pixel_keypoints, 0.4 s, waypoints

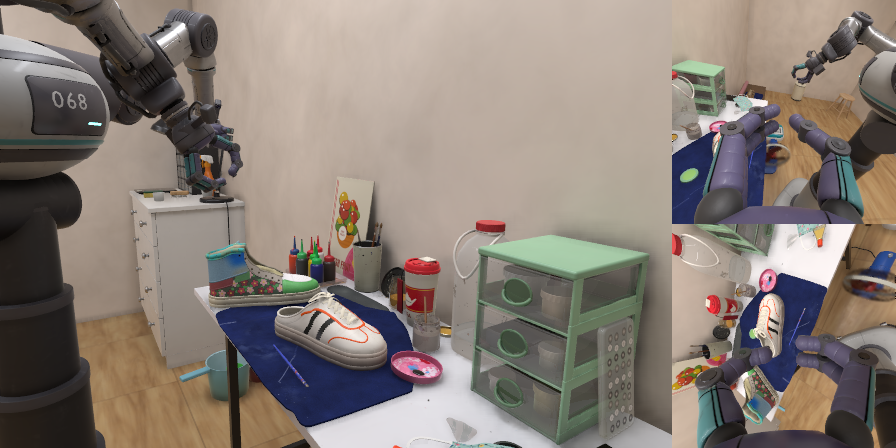R -143 -56 575, 55 78 30, -49 59 -64, 16, tips 0 -14 84, 8 14 85, -8 14 85. L -240 -187 883, 42 24 -87, -89 -6 -45, 7, tips 0 10 96, 8 -9 97, -8 -9 97. Camera 388, 0 -98 -18

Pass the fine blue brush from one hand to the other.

R347330584389448565364461565t500500500i500500500m500500500 L374359500375362498391365501t500501500i500499500m500499500
